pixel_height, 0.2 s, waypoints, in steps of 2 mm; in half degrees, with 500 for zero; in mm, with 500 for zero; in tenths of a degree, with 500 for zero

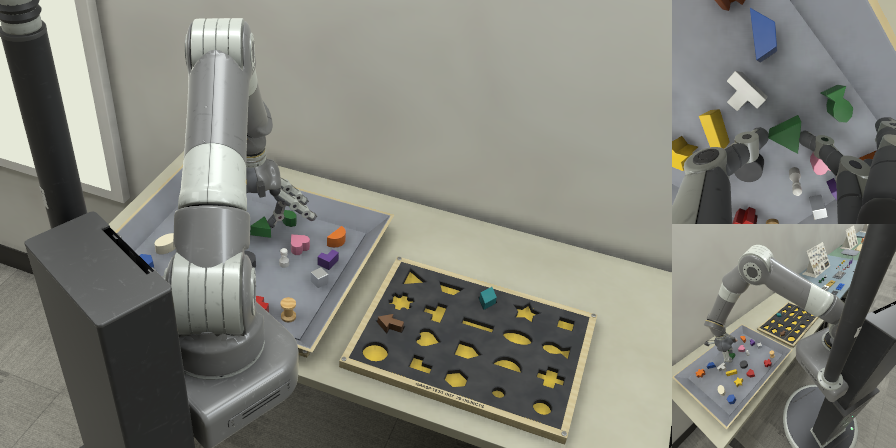R -151 1178 1435, 4 100 2, 94 -4 35, 39, tips 0 -33 176, 30 118 162, 0 30 178, -30 118 163. Base. Camera 2042, 1 64 77, 100 -2 0

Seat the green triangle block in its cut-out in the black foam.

R264215444500498500486t500504499i500492506m500494499r500494505 B500500500
